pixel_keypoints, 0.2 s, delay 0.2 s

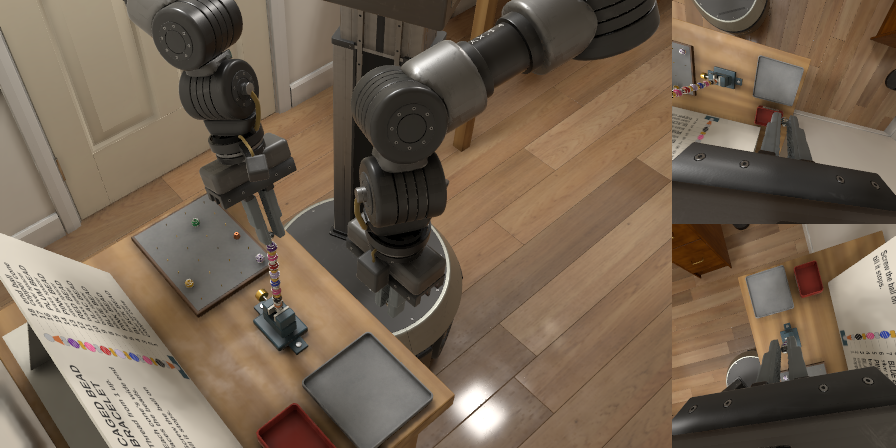R -89 10 1012, 25 82 51, -79 48 -38, 11. L 66 94 911, 0 63 78, 67 58 -46, 11. Base. Camera 1045, 0 -63 -78

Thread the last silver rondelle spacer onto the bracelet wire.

R407405511442511509426525511 L559524500558621503547606497 B500500500
